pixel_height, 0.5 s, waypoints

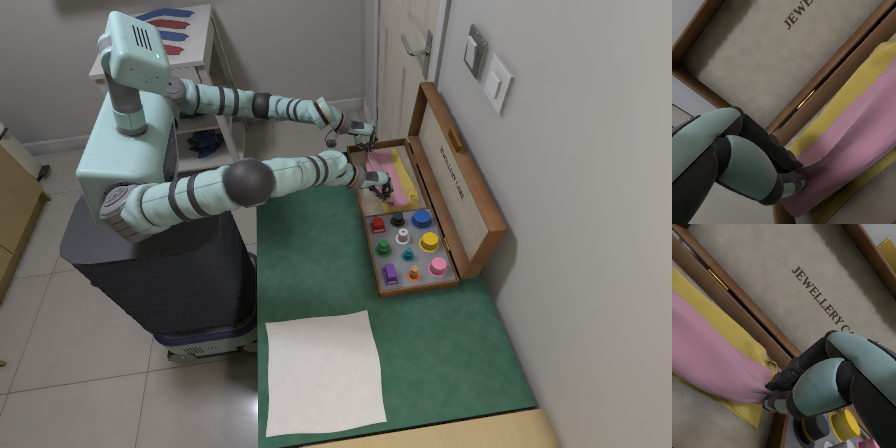R 79 821 714, 26 96 3, 96 -26 12, 0, tips 12 31 106, 18 41 105, 4 41 106. L 53 823 913, 26 96 3, -96 26 -12, 0, tips 12 -27 104, 17 -37 104, 4 -39 105. Base. Camera 883, -5 80 60, 100 7 0

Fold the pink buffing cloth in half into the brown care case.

R382194060500500500500t502516495i499491496m500495497 L369147058500500500500t502486496i499507496m500504498 B500501500
